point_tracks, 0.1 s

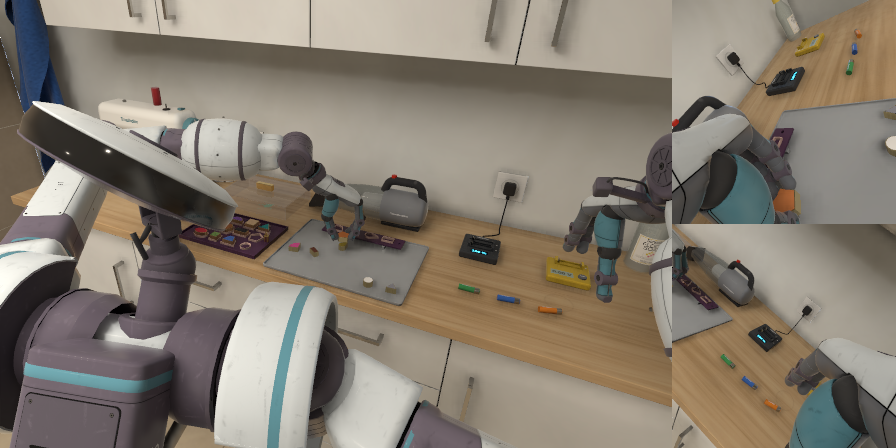R 424 69 716, -3 88 48, 16 -47 87, 119, tips 21 -14 152, 30 130 154, 6 130 155. L 17 23 1128, -2 88 48, -95 13 -28, 21, tips 21 -38 153, 34 -80 154, 9 -79 154. Base. Camera 623, 3 -88 -48
0: (612.0, 199.7, 0.658)
1: (603.7, 289.2, 0.655)
2: (574.0, 243.3, 0.776)
3: (0.021, -0.014, 0.152)
4: (0.030, 0.130, 0.154)
5: (0.006, 0.130, 0.155)
10: (342.8, 190.4, 1.071)
11: (334.1, 232.9, 1.122)
12: (348.7, 230.8, 1.134)
13: (0.021, -0.038, 0.153)
14: (0.034, -0.080, 0.154)
15: (0.009, -0.079, 0.154)
base: (0.000, 0.000, 0.000)

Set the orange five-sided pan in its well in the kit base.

0: (612.4, 199.9, 0.658)
1: (604.1, 289.4, 0.655)
2: (574.4, 243.5, 0.776)
10: (319.1, 187.8, 1.082)
11: (314.1, 230.1, 1.134)
12: (322.7, 228.0, 1.146)
13: (0.023, -0.054, 0.148)
14: (0.032, -0.072, 0.152)
15: (0.008, -0.072, 0.151)
